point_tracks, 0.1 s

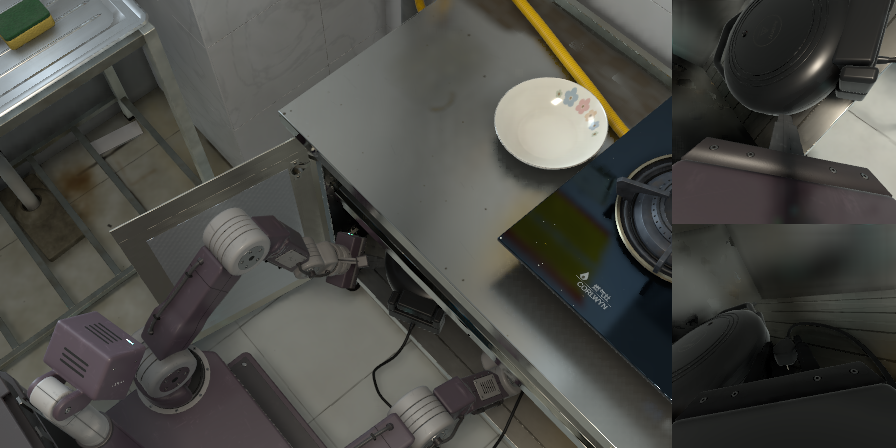R 363 140 1814, 18 -65 74, 98 21 -5, 35. L 93 85 1862, 60 7 80, -24 97 10, 0. Camera 1729, -8 -47 -88
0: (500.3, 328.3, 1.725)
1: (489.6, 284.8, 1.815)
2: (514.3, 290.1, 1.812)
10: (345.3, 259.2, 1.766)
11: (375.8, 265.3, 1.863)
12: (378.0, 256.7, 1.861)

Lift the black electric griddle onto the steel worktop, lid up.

0: (497.1, 326.8, 1.715)
1: (486.5, 283.2, 1.804)
2: (507.0, 287.0, 1.803)
10: (347.5, 258.9, 1.755)
11: (379.4, 264.8, 1.850)
12: (381.7, 256.1, 1.847)
